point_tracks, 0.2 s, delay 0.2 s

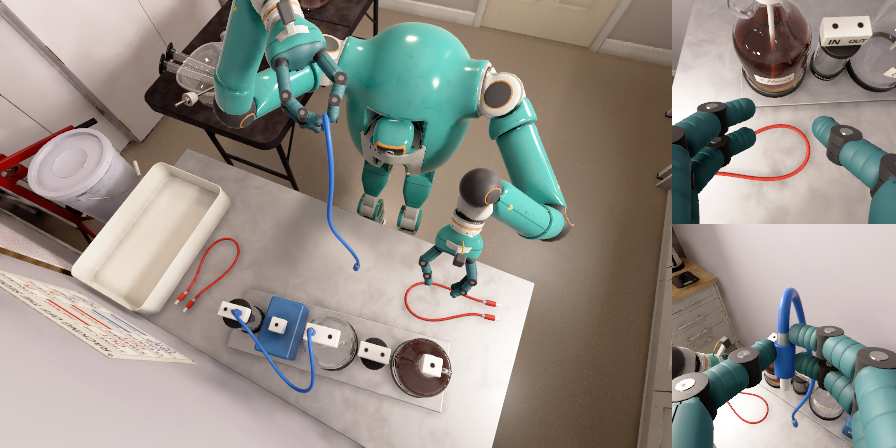R -19 -159 483, 37 93 -6, -93 37 -6, 8, tips 0 -13 145, 12 11 146, -12 13 147. L 233 131 723, -13 84 52, -93 -29 24, 39, tips 0 29 146, 12 -28 147, -12 -28 146. Base. Camera 1006, -10 -41 -90
0: (292.1, 41.8, 0.491)
1: (330.7, 111.6, 0.484)
2: (312.8, 118.3, 0.483)
3: (0.000, -0.013, 0.145)
4: (0.012, 0.011, 0.146)
5: (-0.012, 0.013, 0.147)
10: (459.0, 238.0, 0.660)
11: (427.9, 278.3, 0.730)
12: (455.1, 287.3, 0.716)
13: (0.000, 0.029, 0.146)
14: (0.012, -0.028, 0.147)
15: (-0.012, -0.028, 0.146)
base: (0.000, 0.000, 0.000)

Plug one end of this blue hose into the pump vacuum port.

0: (292.1, 41.8, 0.491)
1: (328.1, 112.5, 0.484)
2: (315.4, 117.3, 0.483)
3: (0.000, 0.008, 0.135)
4: (0.012, -0.004, 0.139)
5: (-0.012, -0.004, 0.140)
10: (459.0, 238.0, 0.660)
11: (427.9, 278.2, 0.730)
12: (455.1, 287.3, 0.716)
15: (-0.012, -0.028, 0.147)
